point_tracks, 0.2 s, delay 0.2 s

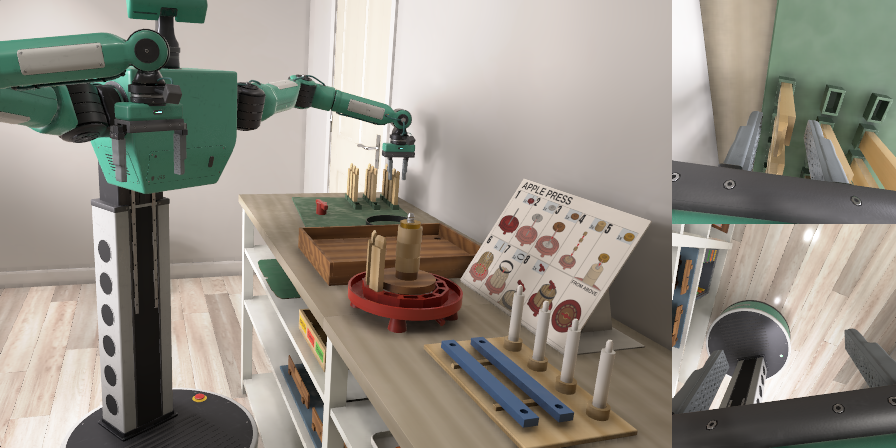R -331 -95 1115, -5 97 26, -64 17 -75, 110. L 222 -172 2259, -4 97 25, -98 1 -18, 40. Base. Camera 530, 5 -97 -26
0: (148.6, 102.2, 1.084)
1: (180.2, 166.4, 1.164)
2: (117.9, 173.9, 1.066)
10: (397.9, 142.7, 2.230)
11: (387.9, 175.6, 2.254)
12: (403.8, 175.7, 2.265)
base: (0.000, 0.000, 0.000)

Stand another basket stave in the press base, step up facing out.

0: (148.1, 102.2, 1.084)
1: (179.9, 166.4, 1.163)
2: (117.5, 174.0, 1.066)
10: (397.7, 145.5, 2.232)
11: (387.7, 178.3, 2.256)
12: (403.7, 178.4, 2.267)
